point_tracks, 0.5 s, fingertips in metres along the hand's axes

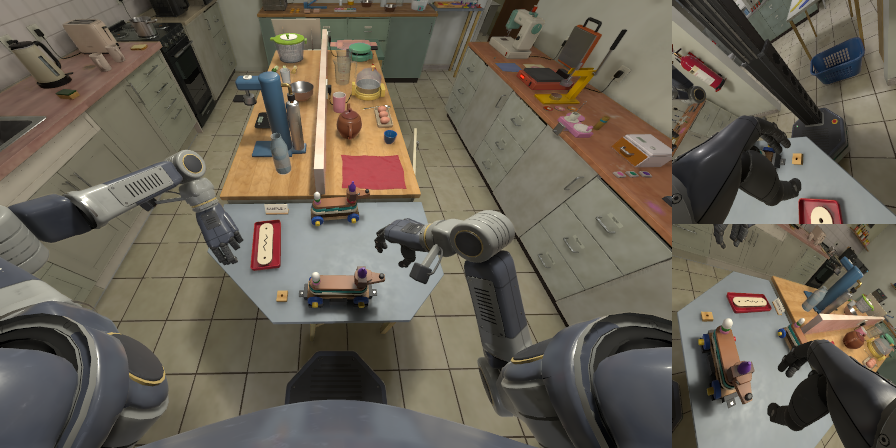R 141 78 562, 0 58 81, -67 -60 44, 46, tips 14 16 124, 23 77 125, 6 77 125, -10 40 66, -21 39 59. L -302 75 623, 1 58 81, -52 -69 50, 45, tips 15 -17 124, 24 -77 126, 6 -77 125, -10 -40 66, -21 -39 59. Base. Head 0 54. Camera 794, 0 -58 -82
0: (402.6, 227.0, 0.465)
1: (401.5, 263.0, 0.548)
2: (381.1, 245.6, 0.577)
3 thumb: (0.014, 0.016, 0.124)
4 index: (0.023, 0.077, 0.125)
5 middle: (0.006, 0.077, 0.125)
6 ring: (-0.010, 0.040, 0.066)
7 little: (-0.021, 0.039, 0.059)
10: (205.8, 225.4, 0.525)
11: (223.2, 241.5, 0.639)
12: (229.6, 259.2, 0.607)
13 thumb: (0.015, -0.017, 0.124)
14 index: (0.024, -0.077, 0.126)
15 middle: (0.006, -0.077, 0.125)
16 ring: (-0.010, -0.040, 0.066)
17 little: (-0.021, -0.039, 0.059)
base: (0.000, 0.000, 0.000)
head: (-0.001, 0.951)

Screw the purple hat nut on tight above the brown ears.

0: (445.7, 222.1, 0.452)
1: (438.9, 257.3, 0.539)
2: (413.0, 244.2, 0.560)
3 thumb: (0.015, 0.016, 0.124)
4 index: (0.024, 0.078, 0.126)
5 middle: (0.006, 0.078, 0.125)
10: (206.1, 225.4, 0.525)
11: (223.4, 241.5, 0.639)
12: (229.9, 259.2, 0.606)
16 ring: (-0.010, -0.040, 0.065)
head: (-0.002, 0.949)
